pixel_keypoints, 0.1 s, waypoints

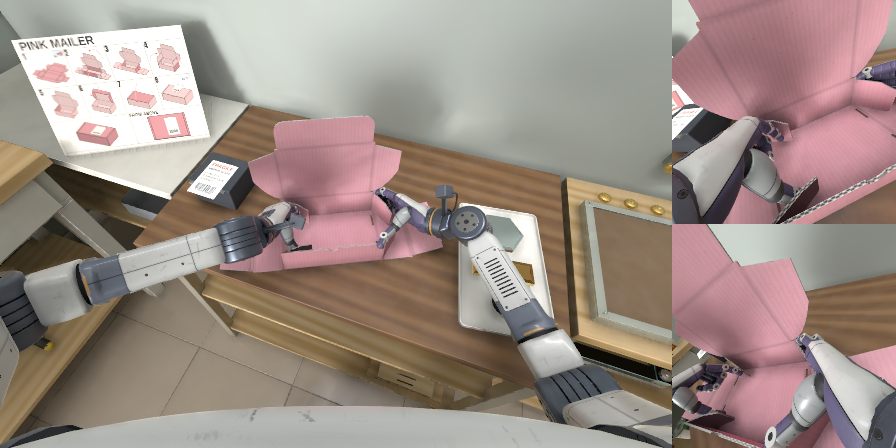R 79 -10 744, -90 34 27, -6 -71 70, 96, tips 15 -37 106, 21 130 107, 4 131 108, -12 131 104, -31 125 83. L -88 23 752, 38 46 80, 7 85 -52, 53, tips 15 0 125, 15 -93 126, 6 -44 70, -10 -41 63, -22 -40 57. Base. Head 0 55. Camera 656, 0 -58 -81

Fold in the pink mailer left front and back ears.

R581468503535523505528470503t490504502i500498502m501499500r500500500l500500500 L409482501443539494443495499t500504500i500494500m500500504r500500502l500500502 B500500500 E498500
